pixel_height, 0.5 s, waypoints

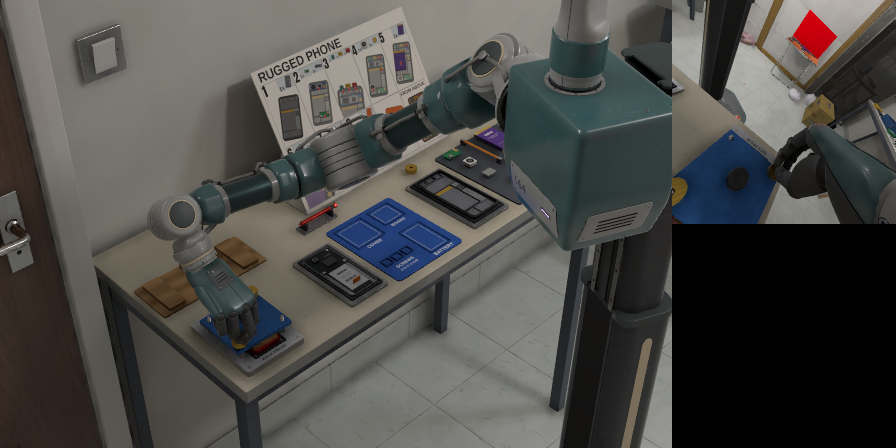R -188 1138 1236, 1 100 1, 75 0 -66, 0, tips 15 43 122, 23 55 124, 6 56 124, -10 40 65, -21 39 58. Base. Camera 1205, -1 60 80, 100 2 0

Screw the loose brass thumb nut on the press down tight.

R237336050499502500506t499493502i501503501m500502501r500501501l500499501 B500500500
